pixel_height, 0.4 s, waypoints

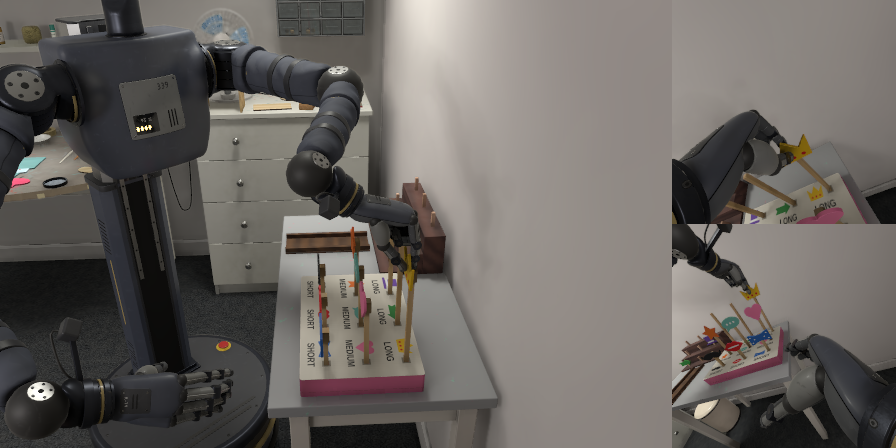R -231 593 643, 30 46 84, 95 -8 -29, 96, tips 15 -12 123, 21 106 124, 4 106 125, -13 107 122, -28 104 102. L 113 470 764, 29 95 -6, -95 29 -9, 0, tips 15 -41 124, 16 -56 126, 6 -45 63, -11 -43 56, -22 -41 51. Base. Camera 719, 0 46 89, 100 1 0

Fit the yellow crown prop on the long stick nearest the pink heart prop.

R193372125500500500500 L410261250501500501500t500502500i500498500m500500500r500500500l501500501 B500500500
